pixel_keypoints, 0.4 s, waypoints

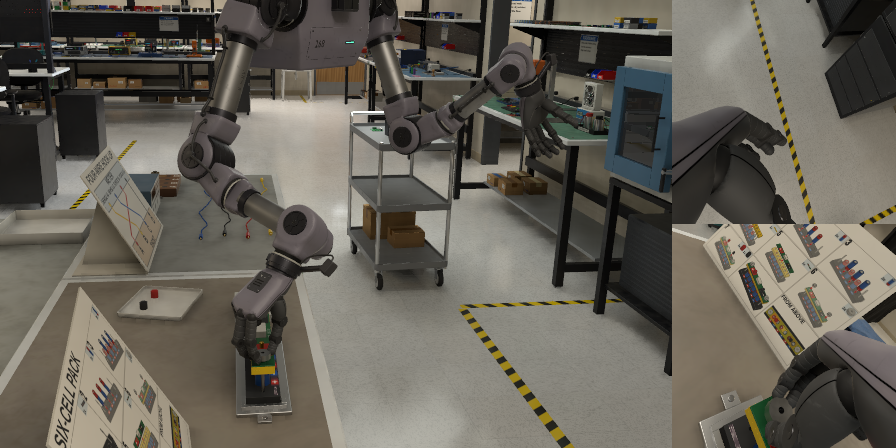R -126 219 1236, 0 96 28, -73 19 -66, 20, tips 14 29 124, 22 63 125, 5 63 125, -12 43 56, -28 40 51. L 558 -215 1749, 64 71 -29, 4 -41 -91, 96, tips 15 12 123, 26 -105 124, 5 -106 125, -16 -106 122, -40 -102 103. Base. Camera 672, 2 -96 -29

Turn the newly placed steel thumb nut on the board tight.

R426591500434689488419687512t504516495i499492498m500494498r500500500l500499501 L691319500735348500719385500t500500500 B500500500
